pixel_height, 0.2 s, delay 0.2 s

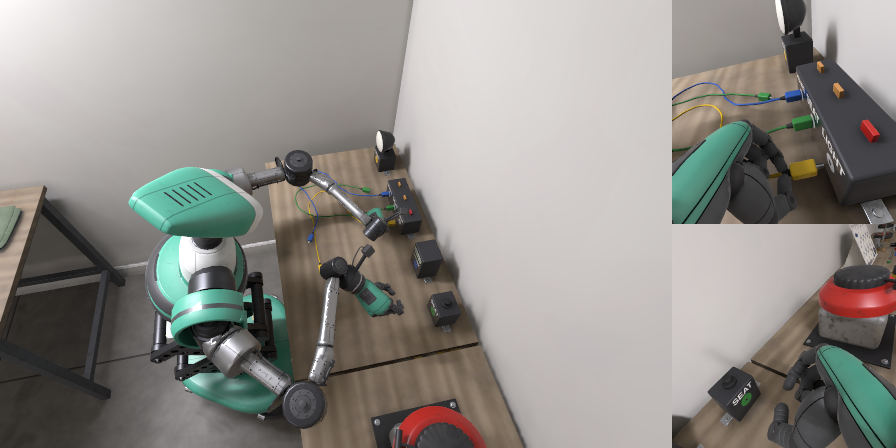R 169 1012 464, 63 70 32, 45 0 -89, 7, tips 18 31 106, 18 63 108, 6 44 74, -10 40 66, -22 39 60. L 176 1157 821, 41 90 15, 34 0 -94, 0, tips 17 -37 106, 19 -53 108, 7 -45 62, -10 -43 56, -22 -42 51. Base. Camera 1185, 0 81 58, 100 0 0

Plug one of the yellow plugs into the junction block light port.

R396297172500500500501t500500500i500500500m500500500r500500500l500499499 L387224028500500500501t501493497i501507496m500501500r500500500l500500500 B500500500
